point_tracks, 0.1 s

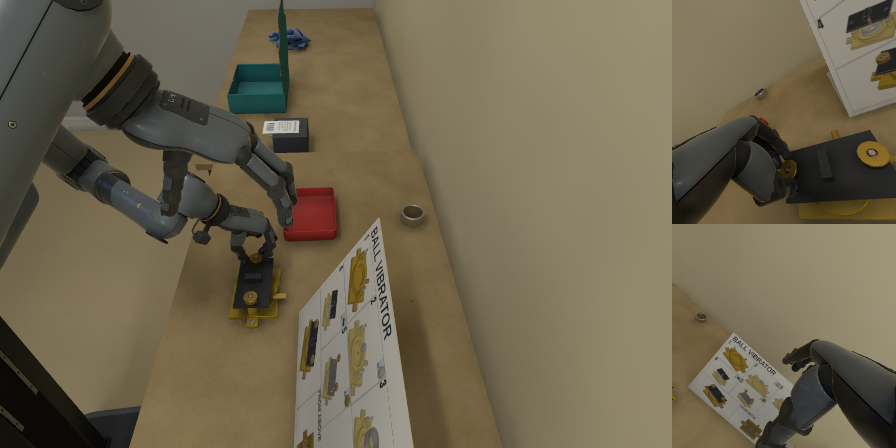R -115 -24 478, 1 74 68, 99 -9 9, 96, tips 17 -13 122, 29 106 123, 6 107 125, -18 107 121. L -173 67 981, 1 75 67, -91 28 -30, 22, tips 16 -25 124, 25 -65 124, 6 -62 123, -14 -42 56. Base. Camera 778, -1 -74 -68
0: (203.0, 94.4, 0.396)
1: (169.8, 204.4, 0.473)
2: (281.1, 195.4, 0.483)
3: (0.017, -0.013, 0.122)
4: (0.029, 0.106, 0.123)
5: (0.006, 0.107, 0.125)
6: (-0.018, 0.107, 0.121)
10: (247.3, 211.8, 0.901)
11: (245.7, 256.9, 0.974)
12: (264.4, 251.1, 0.987)
13: (0.016, -0.025, 0.124)
14: (0.025, -0.065, 0.124)
15: (0.006, -0.062, 0.123)
16: (-0.014, -0.042, 0.056)
base: (0.000, 0.000, 0.000)

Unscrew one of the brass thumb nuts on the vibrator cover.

0: (203.4, 94.1, 0.397)
1: (170.2, 204.0, 0.473)
2: (281.3, 195.0, 0.483)
10: (248.3, 211.8, 0.899)
11: (245.7, 254.9, 0.978)
12: (266.2, 252.7, 0.982)
13: (0.017, -0.025, 0.123)
14: (0.025, -0.069, 0.124)
15: (0.006, -0.065, 0.123)
16: (-0.013, -0.042, 0.056)
